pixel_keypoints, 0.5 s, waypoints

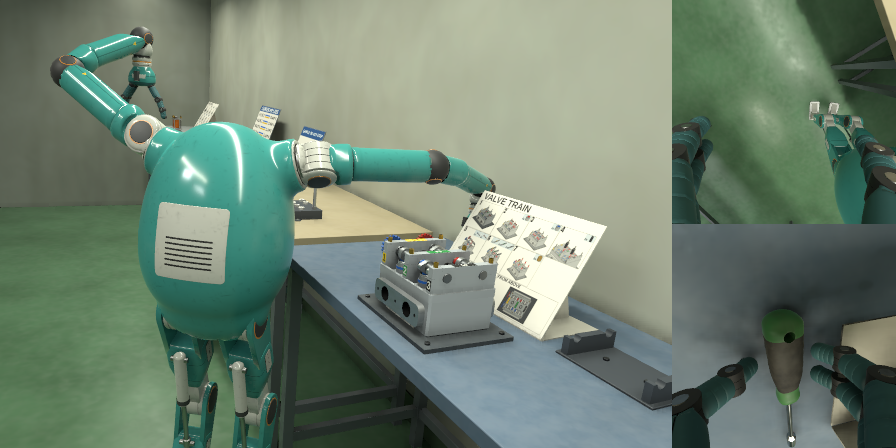R 411 116 1789, -22 98 2, 39 10 -92, 47, tips 0 -33 145, 12 32 146, -12 32 146. L -639 -368 1880, -7 97 24, 98 11 -17, 126, tips 0 75 145, 12 -74 147, -12 -74 147. Base. Camera 1400, 7 -97 -24

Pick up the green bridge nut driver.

R637498500623552497634556503t500505500i500494500m500494500 L307277500328335500287330500 B500500500
